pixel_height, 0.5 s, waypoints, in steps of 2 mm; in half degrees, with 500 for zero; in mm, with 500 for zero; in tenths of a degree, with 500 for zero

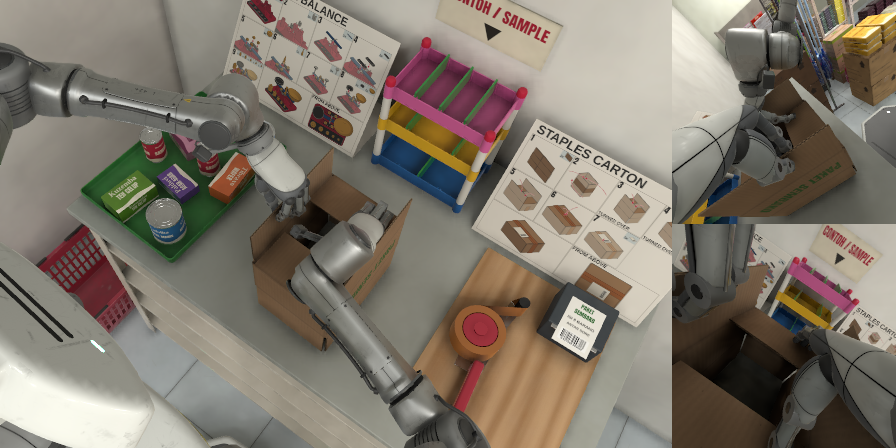R 92 1019 542, -8 99 5, 54 0 84, 104, tips 6 -40 114, 25 141 113, 6 144 111, -11 144 108. L -43 935 572, 0 100 0, -81 0 59, 0, tips 17 -41 134, 26 -55 135, 6 -55 134, -11 -55 131. Base. Camera 2024, 6 86 51, 100 -6 0

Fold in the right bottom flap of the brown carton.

R349250498498500501500t500499499i500503498m500496504r500500500 L280210545500500500501t494471487i496512495m499507496r500505498 B500500500
